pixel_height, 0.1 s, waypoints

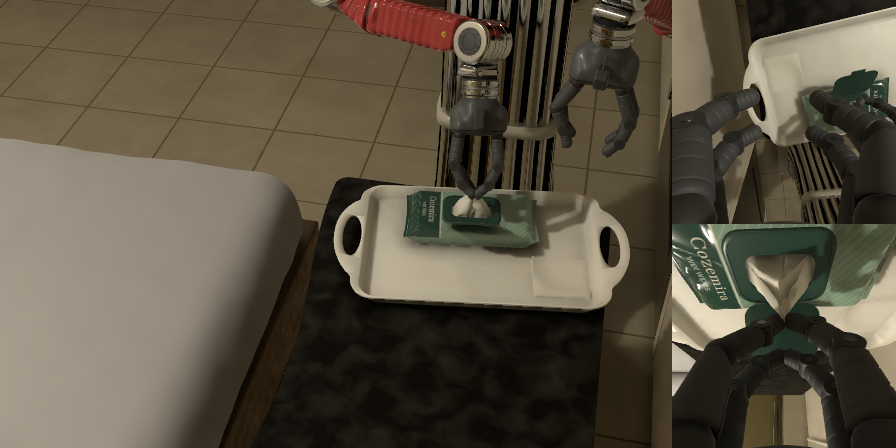R 192 1008 1258, -6 87 -49, 99 0 -11, 0, tips 18 -5 148, 18 8 148, -18 4 147, -18 -5 147. L 338 844 1163, -9 98 -15, -94 -3 34, 42, tips 18 29 146, 18 -29 147, -18 -29 147, -18 29 147. Camera 1114, -2 65 76, 100 4 0

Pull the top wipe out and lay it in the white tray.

R474176126499500501500t500530481i500459471m500462473r500538473 L588137269501500500499t500500501i500500500m500500500r500501500
